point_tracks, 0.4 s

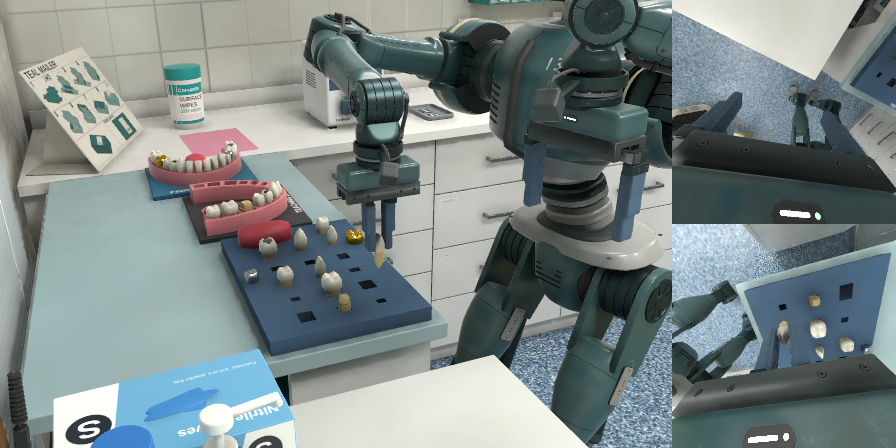R 63 25 973, 3 92 39, -94 16 -30, 15. L 261 -15 718, 3 92 40, -52 -32 79, 110. Base. Camera 530, -3 -92 -40
0: (377.1, 162.6, 0.926)
1: (388.5, 237.9, 0.978)
2: (366.4, 241.9, 0.968)
10: (587.0, 100.9, 0.670)
11: (529.0, 192.6, 0.769)
12: (625.6, 229.3, 0.667)
base: (0.000, 0.000, 0.000)

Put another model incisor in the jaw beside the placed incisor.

0: (352.7, 136.1, 0.985)
1: (360.5, 209.2, 1.035)
2: (348.2, 211.0, 1.030)
10: (586.7, 100.8, 0.671)
11: (528.8, 192.6, 0.769)
12: (625.4, 229.1, 0.667)
